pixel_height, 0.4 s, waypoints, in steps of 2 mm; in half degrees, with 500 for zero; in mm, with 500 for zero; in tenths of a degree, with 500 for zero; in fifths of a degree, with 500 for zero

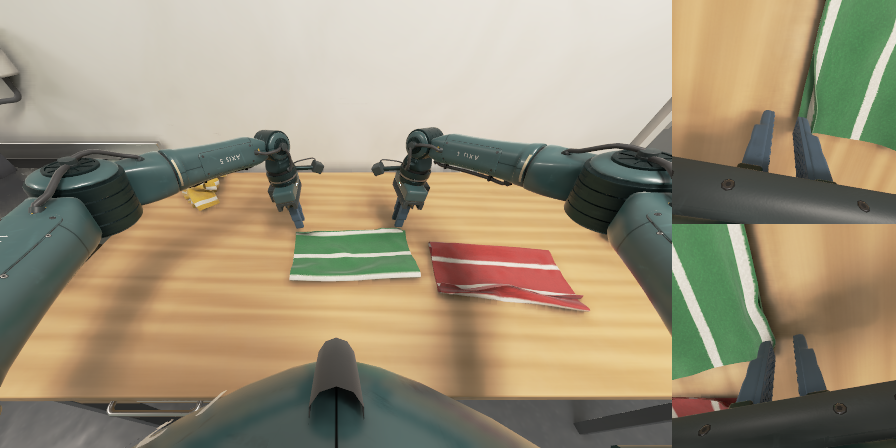R 167 421 470, -11 99 -6, -3 6 100, 20. L -98 422 466, 19 98 -7, 3 -8 -100, 20. Base. Head 0 43. Camera 1282, 0 68 73, 100 0 0

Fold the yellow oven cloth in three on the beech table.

R396217432502501500500 L298218432502500500500 B500500500
